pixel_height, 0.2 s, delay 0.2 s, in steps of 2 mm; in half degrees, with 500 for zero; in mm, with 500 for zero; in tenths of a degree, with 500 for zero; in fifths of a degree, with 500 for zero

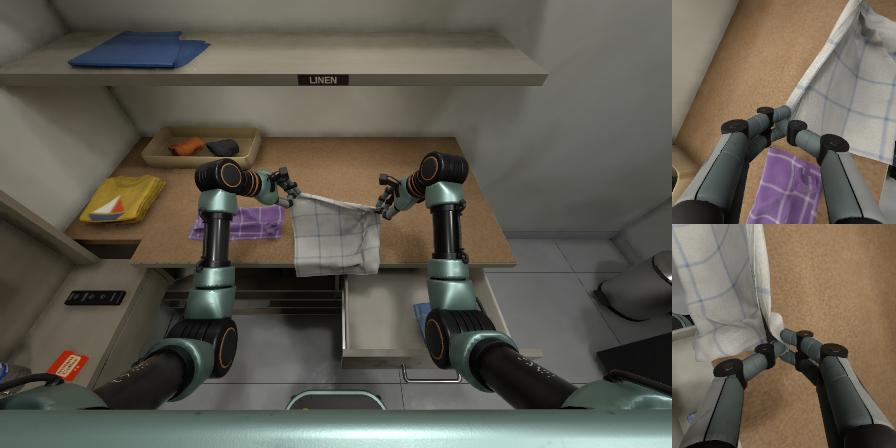R 134 542 483, -35 87 35, 26 -27 93, 0, tips 0 -7 145, 12 4 147, -12 1 145. L -119 511 508, 49 70 51, 29 42 -86, 0, tips 0 -1 142, 12 -1 145, -12 -2 144. Base. Head 0 52. Camera 1460, 0 79 62, 100 0 0

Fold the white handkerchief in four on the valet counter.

R384205472507495507501t500523487i500479488m500484491 L290191488497502495500t500484489i500517491m500514492 E500499
